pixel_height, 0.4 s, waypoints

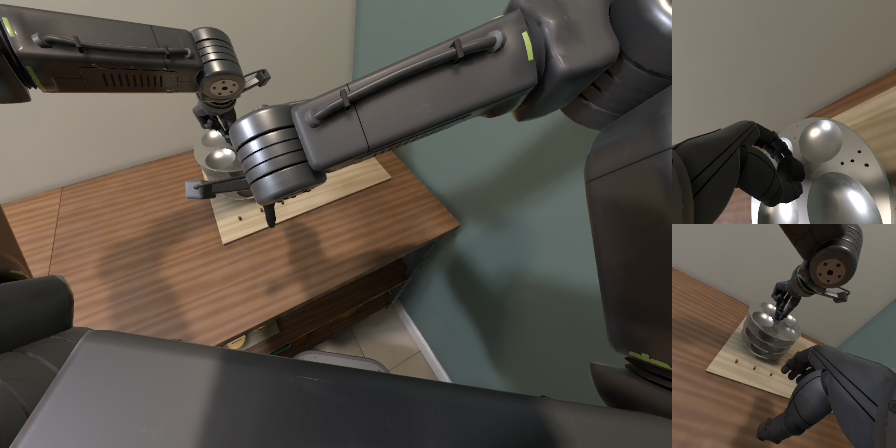R -110 318 253, -17 98 -4, -19 0 98, 64, tips 12 1 105, 18 77 105, 3 77 105, -11 78 102, -23 77 91. L -240 346 472, 0 100 0, 72 0 -70, 27, tips 12 -18 104, 20 -58 105, 6 -58 105, -8 -34 55, -18 -33 50. Base. Camera 501, 0 83 55, 100 0 0

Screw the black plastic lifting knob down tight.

R269202183500500500501t500500500m500500500r500500500l500502499 L231136148500504500483t503473491i498514496m499514494r500500496l501499497 B500500500
